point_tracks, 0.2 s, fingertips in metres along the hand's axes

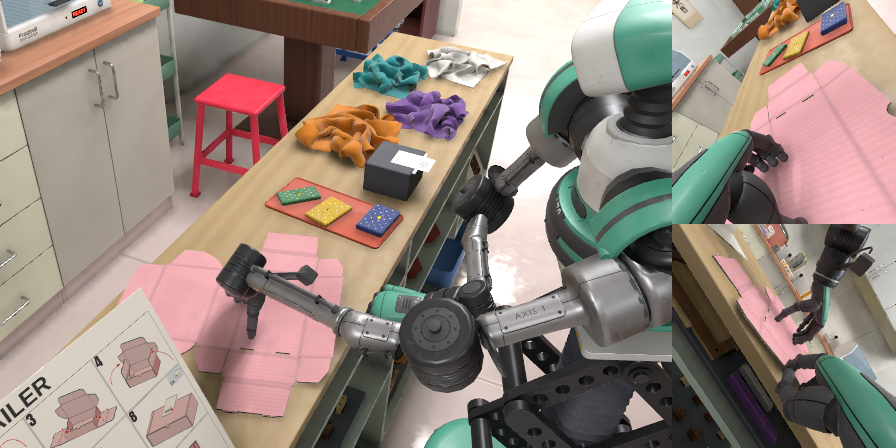R 66 196 1212, -32 48 82, -92 -37 -15, 0, tips 33 78 95, 27 106 123, 5 40 64, -10 38 59, -22 37 55. L -150 162 1208, -8 80 60, 8 60 -80, 68, tips 14 -6 124, 22 -88 125, 4 -91 125, -12 -90 122, -27 -92 108. Base. Camera 873, 5 -80 -59
0: (398.5, 307.2, 1.114)
1: (376.8, 334.4, 1.213)
2: (366.6, 330.5, 1.210)
3 thumb: (0.033, 0.078, 0.095)
4 index: (0.027, 0.106, 0.123)
5 middle: (0.005, 0.040, 0.064)
6 ring: (-0.010, 0.038, 0.059)
7 little: (-0.022, 0.037, 0.055)
10: (251.6, 262.5, 1.137)
11: (251.1, 331.7, 1.173)
12: (251.8, 296.7, 1.243)
13 thumb: (0.014, -0.006, 0.124)
14 index: (0.022, -0.088, 0.125)
15 middle: (0.004, -0.091, 0.125)
16 ring: (-0.012, -0.090, 0.122)
17 little: (-0.027, -0.092, 0.108)
base: (0.000, 0.000, 0.000)

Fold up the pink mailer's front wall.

0: (399.9, 310.9, 1.118)
1: (371.0, 337.3, 1.213)
2: (361.6, 332.0, 1.210)
4 index: (0.029, 0.122, 0.116)
5 middle: (0.005, 0.041, 0.064)
6 ring: (-0.010, 0.038, 0.058)
7 little: (-0.021, 0.037, 0.055)
10: (251.6, 271.1, 1.149)
11: (252.1, 340.8, 1.181)
12: (253.0, 305.0, 1.256)
13 thumb: (0.016, -0.008, 0.124)
14 index: (0.021, -0.088, 0.125)
15 middle: (0.004, -0.100, 0.127)
17 little: (-0.027, -0.092, 0.109)
